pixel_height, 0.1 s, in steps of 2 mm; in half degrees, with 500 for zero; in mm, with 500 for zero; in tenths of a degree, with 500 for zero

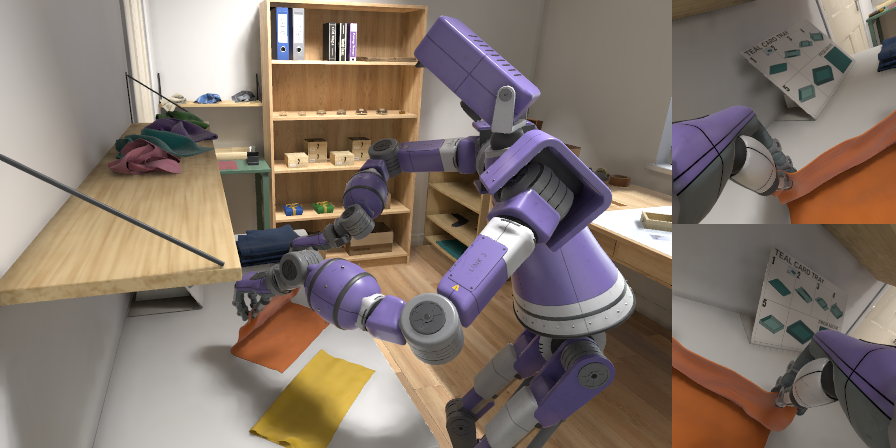R -98 554 1155, -30 95 -3, -90 -27 35, 0, tips 14 46 125, 22 51 126, 4 50 126, -12 46 122. L -180 555 963, -19 95 23, 86 27 -42, 0, tips 10 -40 124, 21 -44 123, 3 -49 126, -13 -47 122. Base. Camera 1460, 1 33 94, 100 -2 0

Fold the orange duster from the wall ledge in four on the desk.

R302278448504500508501t505536481i497476488m501488493r500501500 L260314448503500508500t509464481i497516491m502513494r500500500
